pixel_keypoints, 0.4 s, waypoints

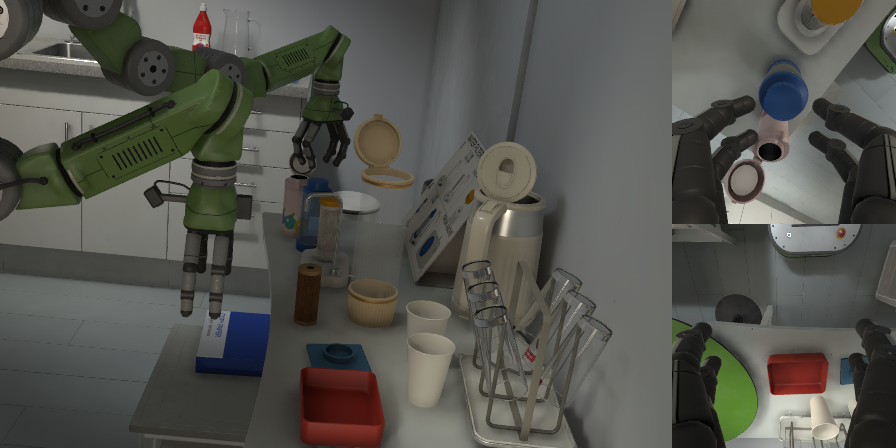R -178 85 1147, -10 94 32, -3 -32 95, 126, tips 18 -74 147, 18 74 147, -18 74 147, -18 -74 147. L -37 -145 1869, -10 94 32, -78 13 -61, 51, tips 18 33 146, 18 -34 146, -18 -34 147, -18 33 146. Base. Camera 681, 10 -94 -32

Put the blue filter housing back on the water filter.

R376468500365623500378561500 L486358509470437510492433508t500500500i500501500m500501500r500500500
